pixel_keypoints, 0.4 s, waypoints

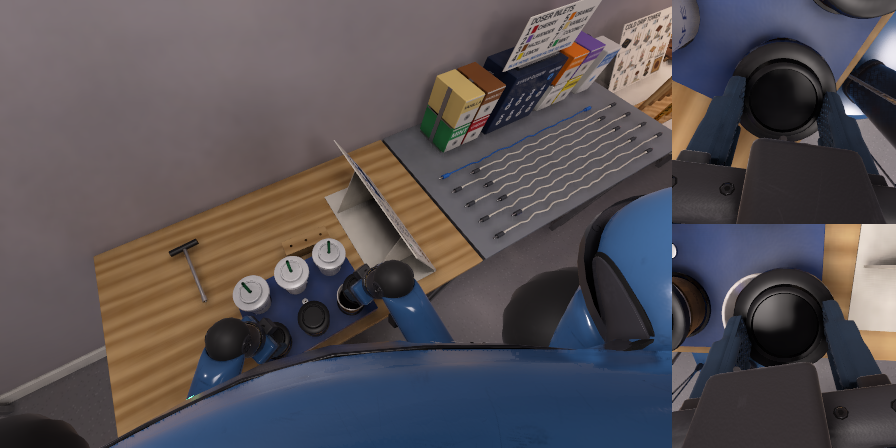R 61 162 760, -21 25 94, 77 -56 32, 58. L -160 284 722, 13 36 92, 75 58 -33, 58. Base. Head -14 60. Camera 884, 0 -50 -87

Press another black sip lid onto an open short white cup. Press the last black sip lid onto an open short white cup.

R530598512505613512525588508 L416670499448689496422650502 B500500500
